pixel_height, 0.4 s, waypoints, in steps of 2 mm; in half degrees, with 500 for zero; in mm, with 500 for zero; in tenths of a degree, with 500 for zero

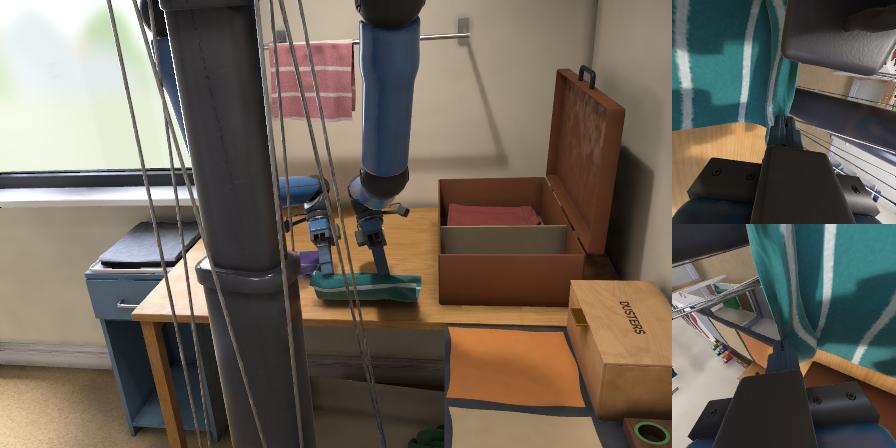R 66 662 1277, 15 75 -64, 13 63 77, 2. L -72 663 1299, 9 76 -64, -12 -63 -77, 4. Base. Camera 1516, -3 38 92, 100 8 0

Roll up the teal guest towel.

R383268425500500500503 L328267425500501500502 B500500500
